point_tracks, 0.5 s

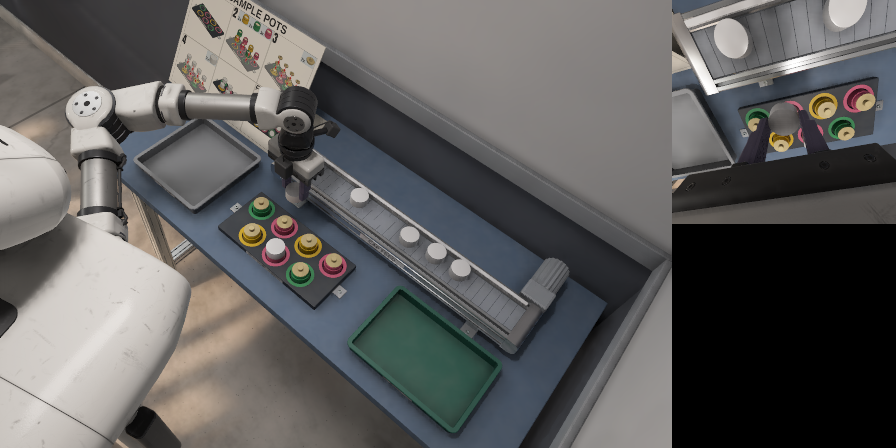R -86 -76 1119, -8 56 82, 75 58 -32, 40. Base. Camera 1004, 8 -57 -82
0: (295.1, 148.6, 1.020)
1: (284.0, 179.1, 1.129)
2: (304.4, 194.8, 1.110)
base: (0.000, 0.000, 0.000)

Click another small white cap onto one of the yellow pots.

0: (250.1, 174.2, 1.006)
1: (244.6, 204.3, 1.112)
2: (261.2, 217.9, 1.096)
